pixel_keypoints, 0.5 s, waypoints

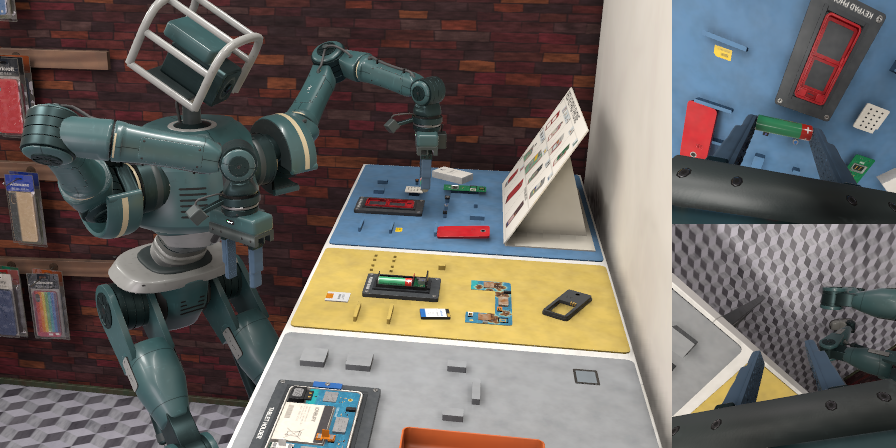R -162 90 1516, 0 93 36, -77 -23 60, 50. L 208 -105 2035, 0 93 36, 4 -36 93, 64. Base. Camera 716, 0 -93 -36

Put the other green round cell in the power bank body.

R405479500421583500393567500 L589357500586425498588439503 B487492448
